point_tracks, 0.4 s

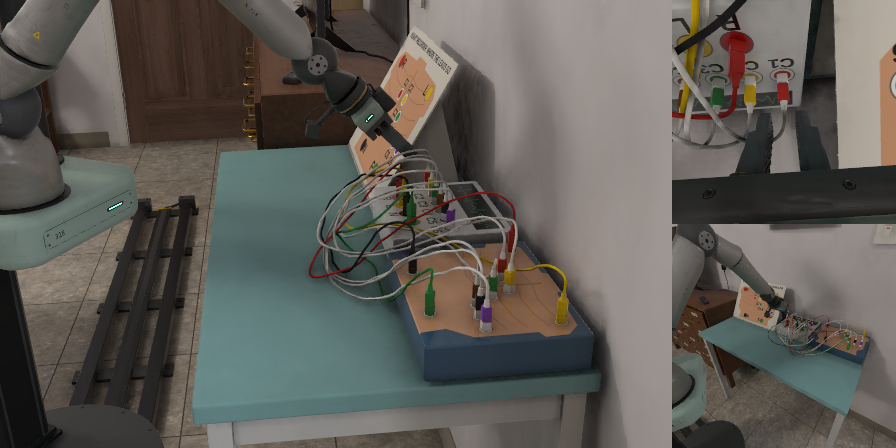R 123 -127 1392, 71 62 35, -12 -39 91, 19. Base. Camera 567, -3 -92 -39
0: (357.7, 102.8, 1.350)
1: (408.4, 152.8, 1.374)
2: (404.0, 145.9, 1.410)
base: (0.000, 0.000, 0.000)

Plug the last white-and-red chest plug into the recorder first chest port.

0: (311.3, 60.7, 1.312)
1: (366.4, 117.2, 1.314)
2: (358.1, 103.2, 1.396)
